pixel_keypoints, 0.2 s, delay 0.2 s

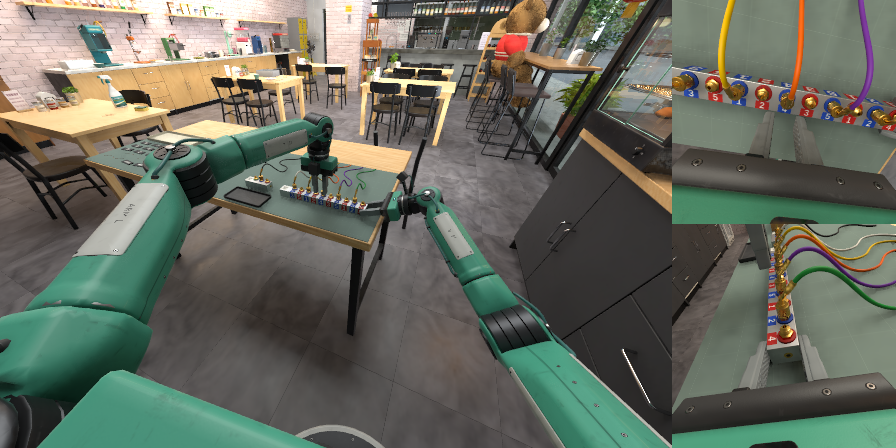R 101 -51 771, -85 7 51, 38 -59 71, 35. L -54 -118 778, 0 77 64, 92 25 -29, 24. Camera 475, 0 -77 -64

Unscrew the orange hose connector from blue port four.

R563471499527482504530471494 L484403530491453527480449527
